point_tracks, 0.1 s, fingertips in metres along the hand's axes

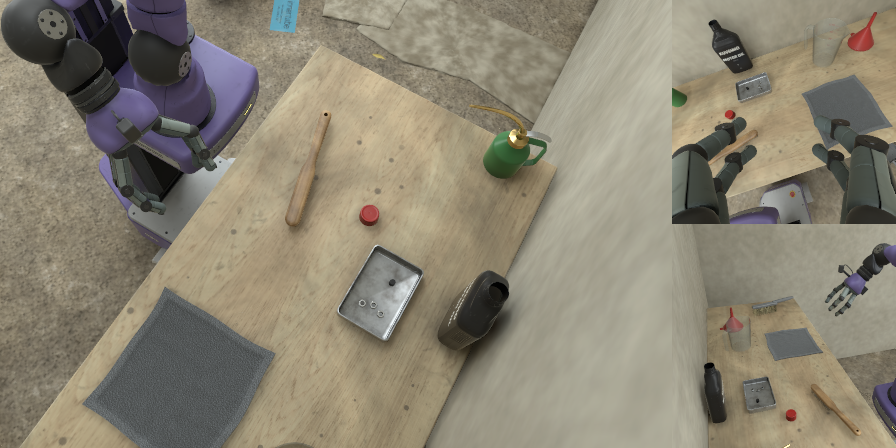R -227 -60 787, 46 65 60, -72 67 -17, 75, tips 18 -49 147, 18 42 147, -18 42 147, -18 -42 147. Camera 1034, 6 -36 -93
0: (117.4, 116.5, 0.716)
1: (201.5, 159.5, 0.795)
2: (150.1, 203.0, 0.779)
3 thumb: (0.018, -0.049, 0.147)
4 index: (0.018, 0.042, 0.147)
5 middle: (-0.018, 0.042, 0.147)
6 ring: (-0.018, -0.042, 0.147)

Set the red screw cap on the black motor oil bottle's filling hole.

0: (162.1, 136.9, 0.739)
1: (234.4, 176.1, 0.825)
2: (192.6, 214.4, 0.810)
3 thumb: (0.018, -0.040, 0.147)
4 index: (0.018, 0.037, 0.147)
5 middle: (-0.018, 0.037, 0.147)
6 ring: (-0.018, -0.037, 0.147)
